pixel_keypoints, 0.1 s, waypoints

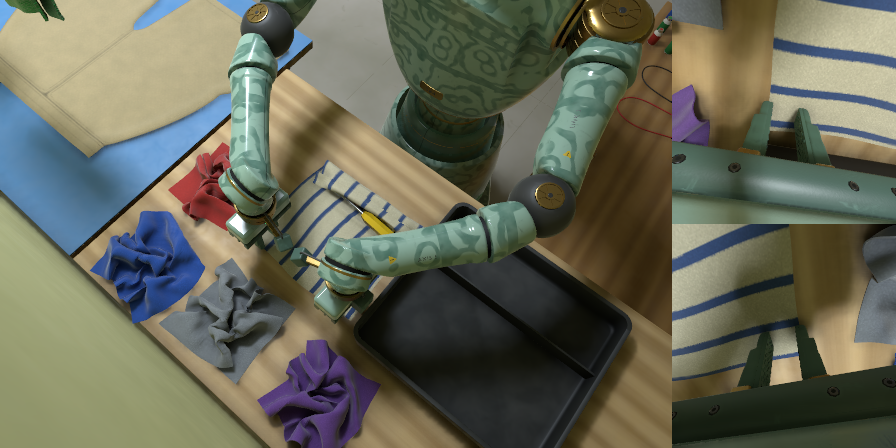R -133 24 995, 0 41 91, -66 69 -31, 26. L 17 142 942, 0 41 91, 65 -69 31, 25. Base. Camera 933, 1 -41 -91

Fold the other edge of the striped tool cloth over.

R421477503438506503421531503 L510586503 B500500500
